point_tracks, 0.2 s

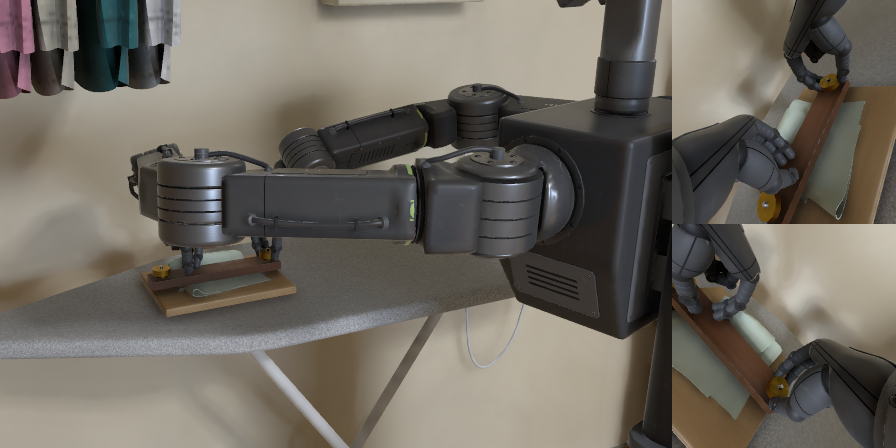R -111 44 1347, -1 95 32, -58 -27 77, 18, tips 11 23 104, 20 54 106, 5 53 105, -8 36 47, -18 35 43. L -228 64 1294, 0 95 32, -4 32 -95, 10, tips 12 -28 104, 19 -50 105, 5 -51 105, -9 -33 56, -18 -33 50. Base. Camera 1405, 0 -95 -32
0: (265.4, 179.4, 1.308)
1: (273.2, 253.4, 1.332)
2: (261.1, 246.6, 1.362)
3: (0.011, 0.023, 0.104)
4: (0.020, 0.054, 0.106)
5: (0.005, 0.053, 0.105)
6: (-0.008, 0.036, 0.047)
7: (-0.018, 0.035, 0.043)
10: (185.7, 190.3, 1.256)
11: (187.8, 267.1, 1.279)
12: (191.8, 260.2, 1.308)
13: (0.012, -0.028, 0.104)
14: (0.019, -0.050, 0.105)
15: (0.005, -0.051, 0.105)
16: (-0.009, -0.033, 0.056)
17: (-0.018, -0.033, 0.050)
base: (0.000, 0.000, 0.000)

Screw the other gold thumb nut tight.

0: (264.3, 180.3, 1.309)
1: (269.9, 252.9, 1.339)
2: (262.8, 248.8, 1.357)
3: (0.023, 0.047, 0.095)
4: (0.018, 0.041, 0.101)
5: (0.005, 0.043, 0.100)
7: (-0.018, 0.034, 0.043)
10: (185.4, 198.1, 1.258)
11: (187.5, 275.1, 1.280)
12: (192.0, 267.2, 1.312)
13: (0.014, -0.024, 0.106)
14: (0.020, -0.051, 0.106)
